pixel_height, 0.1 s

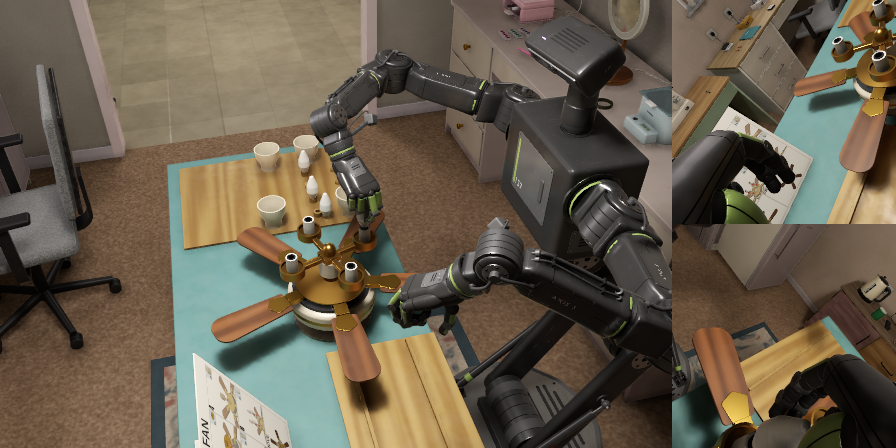R 30 945 1209, 0 100 1, 59 1 -81, 26, tips 14 24 124, 24 65 125, 6 65 125, -10 41 63, -21 39 57. L 118 852 783, 0 100 1, 92 0 -39, 49, tips 15 -15 124, 24 -78 125, 6 -79 126, -9 -40 66, -22 -39 60. Base. Camera 1220, -2 63 78, 100 4 0

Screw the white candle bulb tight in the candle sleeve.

R363211275499551500485t503521494i498489496m500487495r500500498l501500497 L424322368500500500501t500501500i500500500m500499500r500500500l500500499 B500500500
